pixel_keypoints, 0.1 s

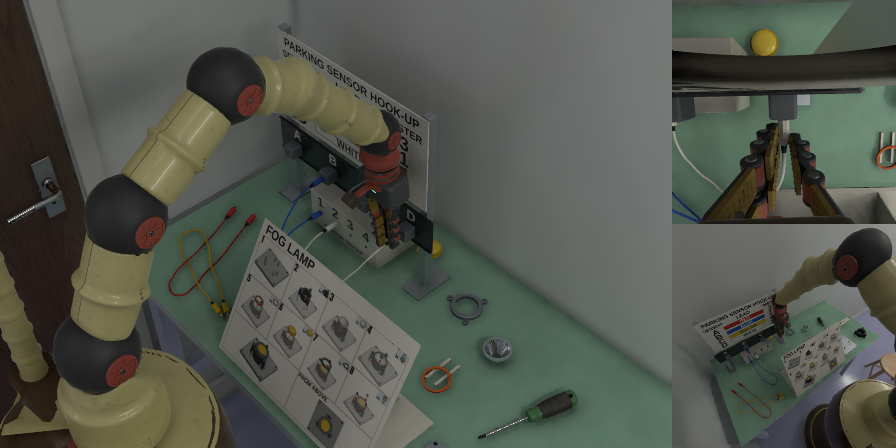R 106 26 1886, 11 68 73, 67 49 -56, 11. Camera 1496, -4 -72 -69

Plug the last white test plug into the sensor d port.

R550451501552510500558518503
